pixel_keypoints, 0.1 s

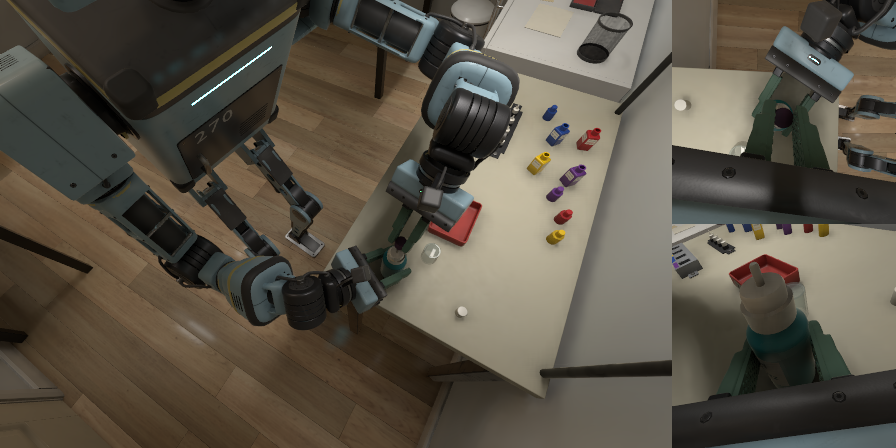R 122 77 629, 84 -27 46, 48 77 -42, 45. L 110 27 523, -28 73 62, -76 -57 33, 17. Base. Camera 1442, -6 -45 -89

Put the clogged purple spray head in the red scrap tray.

R510588513550541510565573518 L600433499559514496573528502 B500500500
